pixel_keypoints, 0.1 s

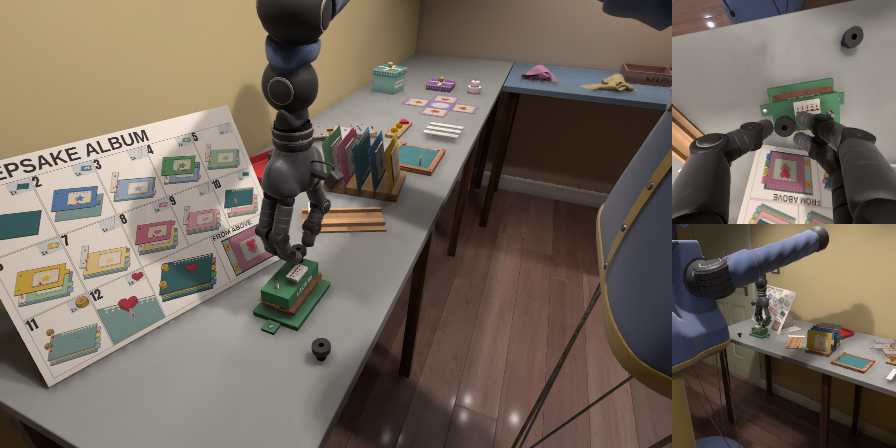R -64 32 717, -1 84 54, -61 42 -67, 27, tips 0 -25 176, 15 24 178, -15 24 178. Base. Camera 509, 1 -84 -54

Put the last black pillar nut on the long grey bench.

R459433500475523490450533509t500500500i500500500m500500500 B500500500
